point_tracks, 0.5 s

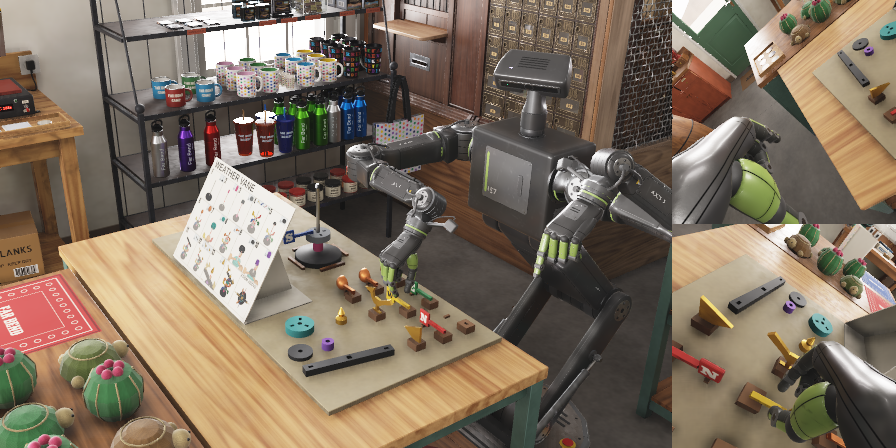R 159 161 1872, 6 94 34, -84 24 -49, 9, tips 15 30 124, 16 64 125, 6 44 75, -10 40 66, -21 39 59. L 447 81 1556, 0 90 43, 83 -24 50, 72, tips 15 12 123, 15 -106 124, 6 -43 74, -10 -40 66, -22 -39 60. Base. Camera 1008, 0 -91 -42
0: (398.9, 243.3, 1.831)
1: (405.2, 287.7, 1.879)
2: (395.8, 291.0, 1.865)
3: (0.015, 0.030, 0.124)
4: (0.016, 0.064, 0.125)
5: (0.006, 0.044, 0.075)
6: (-0.010, 0.040, 0.066)
7: (-0.021, 0.039, 0.059)
10: (564.3, 209.1, 1.505)
11: (572.3, 257.5, 1.579)
12: (541.0, 269.6, 1.533)
13: (0.015, 0.012, 0.123)
14: (0.015, -0.106, 0.124)
15: (0.006, -0.043, 0.074)
16: (-0.010, -0.040, 0.066)
17: (-0.022, -0.039, 0.060)
base: (0.000, 0.000, 0.000)

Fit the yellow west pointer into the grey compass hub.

0: (398.8, 253.8, 1.842)
1: (403.7, 298.0, 1.889)
2: (397.2, 300.4, 1.879)
3: (0.015, 0.037, 0.124)
4: (0.016, 0.056, 0.125)
5: (0.006, 0.043, 0.074)
10: (564.3, 209.2, 1.505)
11: (572.2, 257.6, 1.579)
12: (541.0, 269.7, 1.533)
15: (0.006, -0.043, 0.075)
17: (-0.021, -0.039, 0.060)
